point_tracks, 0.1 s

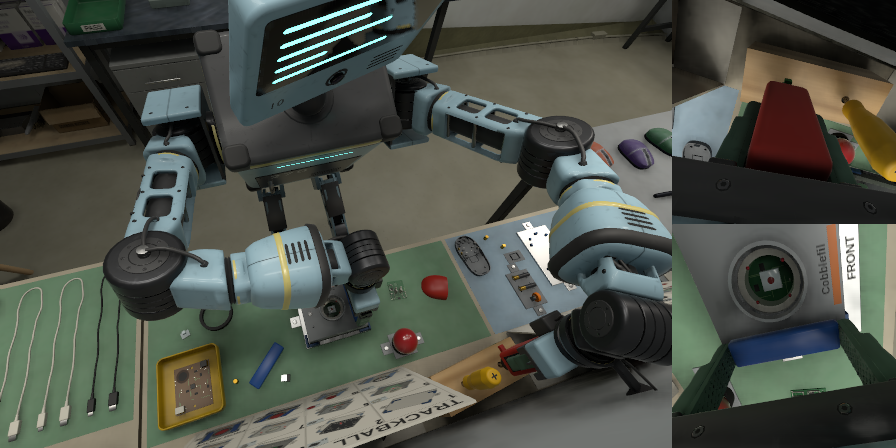R 40 165 694, -3 53 85, -29 -82 50, 91. L 322 223 532, -4 52 85, -91 32 -24, 42. Base. Camera 727, 3 -52 -85
0: (357.8, 277.2, 0.592)
1: (361.4, 322.8, 0.666)
2: (345.3, 275.5, 0.722)
10: (575.8, 341.2, 0.430)
11: (512.2, 363.5, 0.525)
12: (540.4, 347.8, 0.540)
base: (0.000, 0.000, 0.000)

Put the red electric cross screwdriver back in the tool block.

0: (357.7, 277.9, 0.595)
1: (360.4, 320.5, 0.672)
2: (346.2, 278.6, 0.722)
10: (576.2, 340.9, 0.429)
11: (515.4, 361.6, 0.526)
12: (537.7, 349.2, 0.537)
